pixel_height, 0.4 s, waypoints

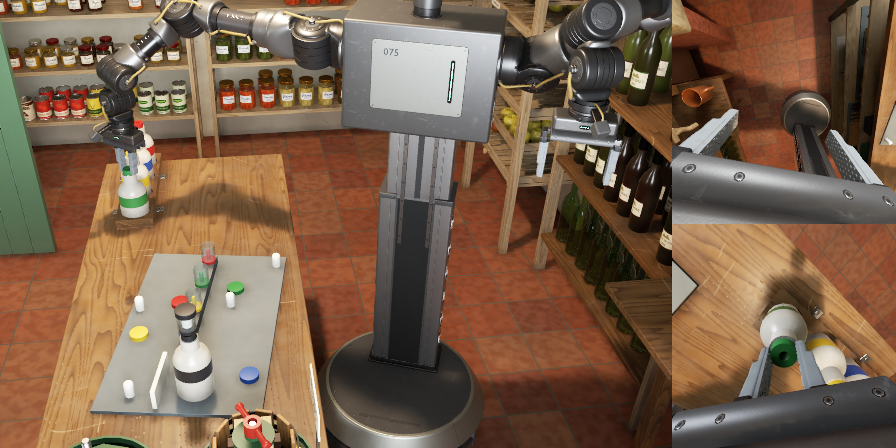R -573 1014 1798, -1 100 0, -88 -1 48, 30. L 451 685 1205, 0 100 0, -97 0 24, 110. Base. Camera 1187, 0 55 83, 100 -1 0

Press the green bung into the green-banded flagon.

R128172157500500498487 L570172504500500500500 B500500500
